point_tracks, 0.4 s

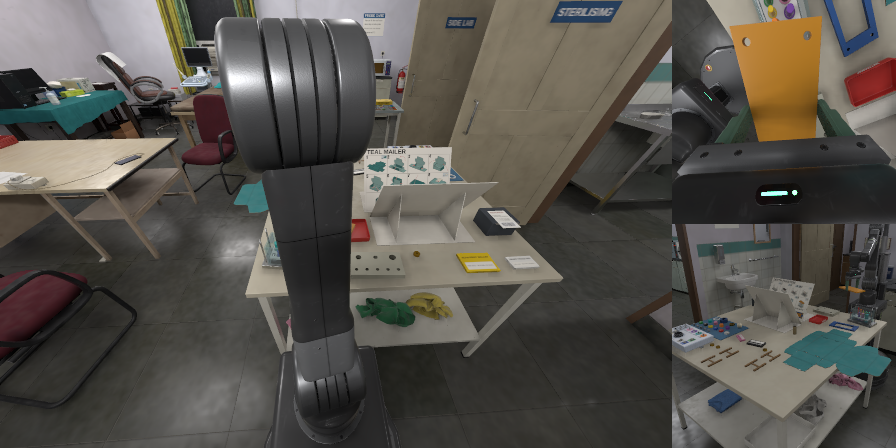R -43 2 684, 0 76 65, 35 -61 72, 85. Base. Head -4 40. Camera 674, 0 -76 -64
0: (318.9, 189.9, 0.606)
1: (313.7, 234.8, 0.646)
2: (327.2, 213.7, 0.722)
base: (0.000, 0.000, 0.000)
head: (-0.070, 0.700)

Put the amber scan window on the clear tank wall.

0: (306.8, 191.9, 0.627)
1: (304.2, 234.4, 0.670)
2: (315.2, 215.4, 0.739)
head: (-0.068, 0.699)
